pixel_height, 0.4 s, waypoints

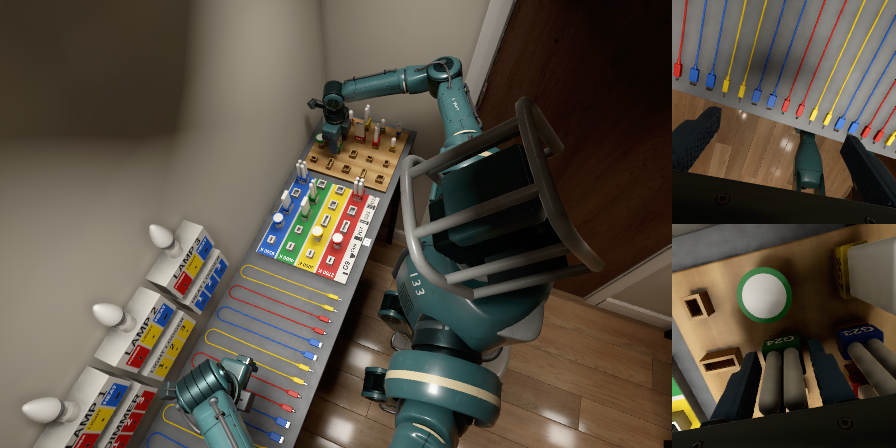R -36 996 849, 0 100 0, 37 0 93, 44. L -214 812 68, 0 100 0, 27 0 96, 110. Base. Camera 1045, -3 87 48, 100 4 0

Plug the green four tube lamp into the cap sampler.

R336143050500500500457 L239399234 B500500500
